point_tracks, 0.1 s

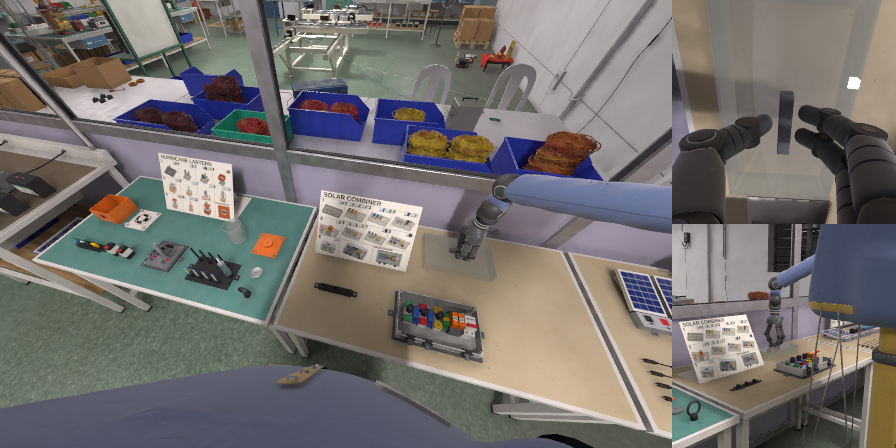R 548 115 984, 1 64 77, -23 75 -62, 28, tips 0 -25 176, 15 26 177, -15 24 177. Base. Camera 905, -1 -64 -77
0: (472.5, 232.7, 0.892)
1: (459.2, 244.7, 0.999)
2: (460.4, 253.7, 0.969)
3: (0.000, -0.025, 0.176)
4: (0.015, 0.026, 0.177)
5: (-0.015, 0.024, 0.177)
base: (0.000, 0.000, 0.000)

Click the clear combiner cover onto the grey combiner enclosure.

0: (472.7, 232.6, 0.891)
1: (459.3, 245.0, 0.997)
2: (460.4, 253.2, 0.970)
3: (0.000, -0.024, 0.177)
4: (0.015, 0.024, 0.178)
5: (-0.015, 0.023, 0.178)
